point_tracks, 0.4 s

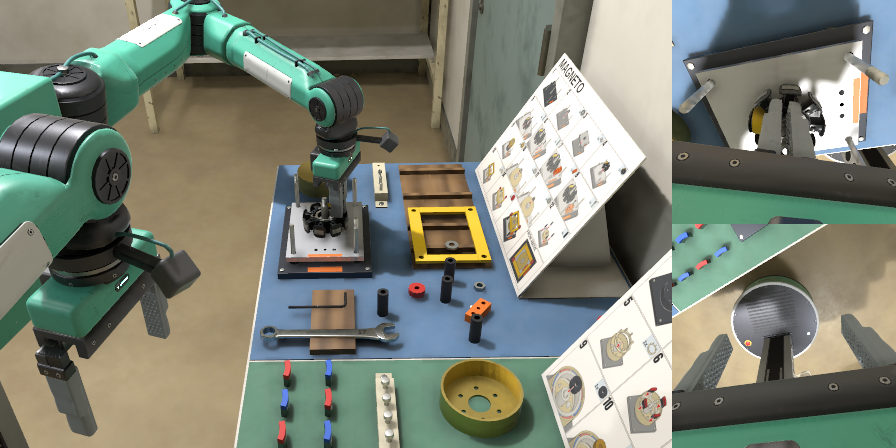R -192 131 607, 2 82 57, -31 54 -78, 110. L 5 -28 1220, 3 82 57, -37 54 -76, 6. Base. Camera 731, -2 -82 -57
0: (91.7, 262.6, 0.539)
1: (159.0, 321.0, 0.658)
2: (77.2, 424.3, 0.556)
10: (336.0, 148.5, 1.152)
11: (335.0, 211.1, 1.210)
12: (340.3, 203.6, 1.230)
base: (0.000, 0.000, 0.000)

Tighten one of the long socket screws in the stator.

0: (91.0, 262.4, 0.539)
1: (158.6, 320.7, 0.657)
2: (76.7, 424.1, 0.556)
10: (335.9, 148.6, 1.152)
11: (332.3, 213.2, 1.205)
12: (342.5, 201.9, 1.235)
